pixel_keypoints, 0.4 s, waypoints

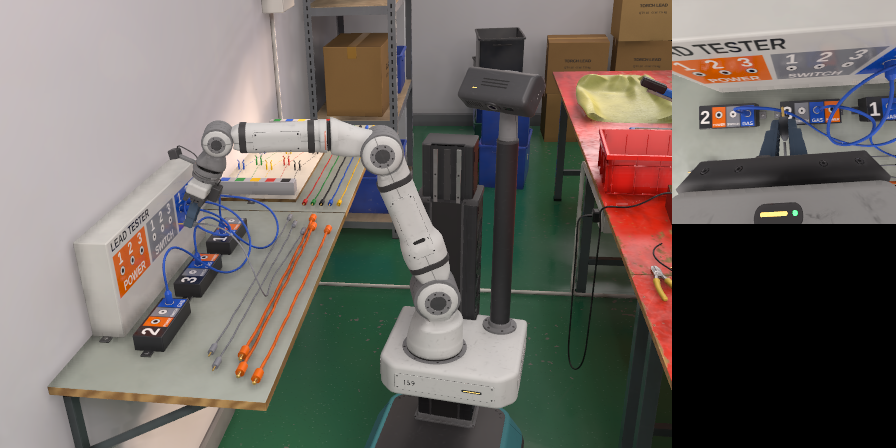R -349 -8 1769, -37 83 43, 15 -40 90, 11. Base. Camera 897, -5 -91 -41

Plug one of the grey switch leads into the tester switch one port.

R352452523338515527341510521 B500500500
